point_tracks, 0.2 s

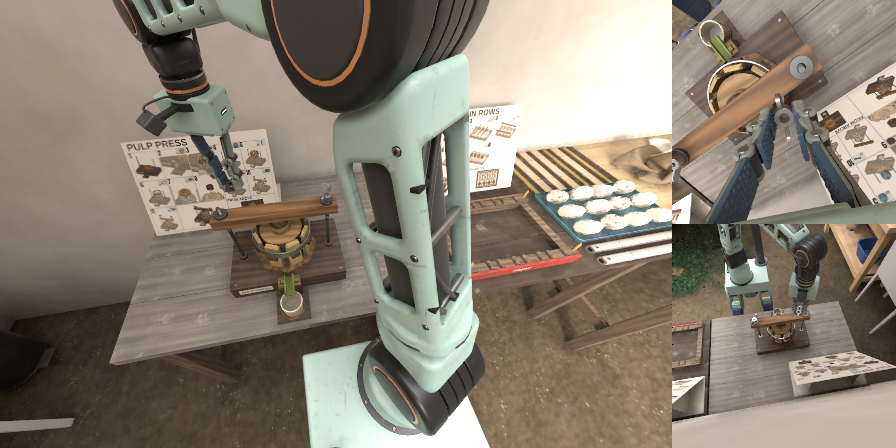R -231 -96 525, 1 64 77, -98 -13 13, 22. Base. Camera 668, 0 -63 -78
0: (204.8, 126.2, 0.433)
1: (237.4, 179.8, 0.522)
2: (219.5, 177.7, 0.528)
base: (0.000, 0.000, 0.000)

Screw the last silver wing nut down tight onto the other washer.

0: (184.6, 136.0, 0.420)
1: (219.5, 188.2, 0.512)
2: (204.9, 187.3, 0.514)
